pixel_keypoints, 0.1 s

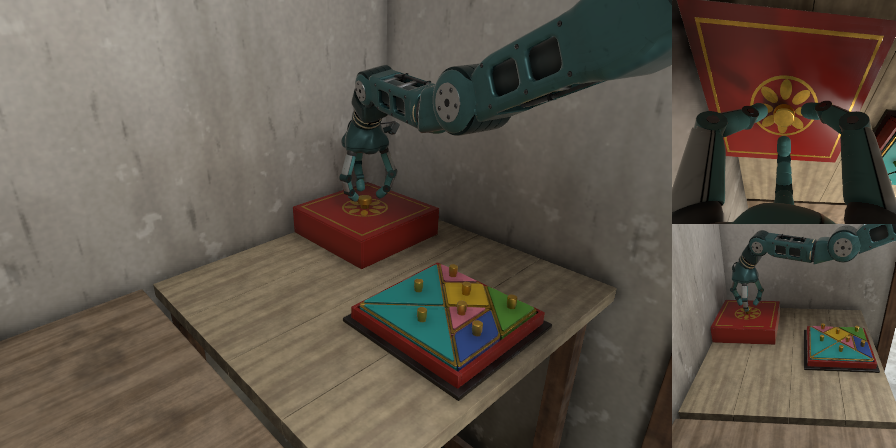R 63 -73 1061, 2 90 43, 24 41 -88, 47, tips 0 -31 152, 28 16 152, -28 16 152. Base. Camera 489, -3 -91 -42

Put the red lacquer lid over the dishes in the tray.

R528376504524450501531464507t500505500i496498500m504498500 B500500500
